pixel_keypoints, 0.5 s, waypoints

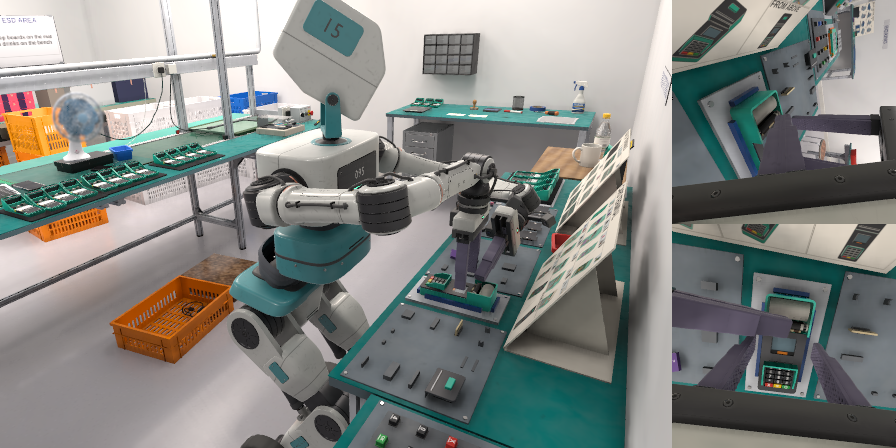R 304 120 1090, 2 92 39, -51 34 -79, 80. L 338 117 1082, -56 71 -43, -33 -67 -67, 0. Base. Camera 1361, -3 -92 -39

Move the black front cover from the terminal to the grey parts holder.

R633515505634571505622599505 L663526501642577499643587503 B500500500
